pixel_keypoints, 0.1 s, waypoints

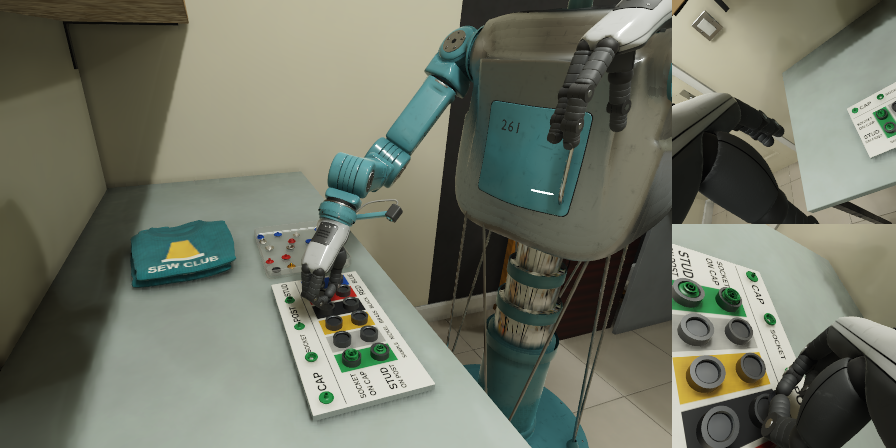R -21 132 680, -2 93 38, -54 31 -78, 0, tips 18 36 106, 19 51 108, 6 44 68. L 272 -103 430, 0 91 41, 83 -22 51, 96, tips 15 12 123, 21 -106 124, 4 -106 125. Base. Camera 429, 0 -91 -41

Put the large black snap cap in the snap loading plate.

R489518507492610507485618507t500503499i500497498m500500501 L786162499 B500500500
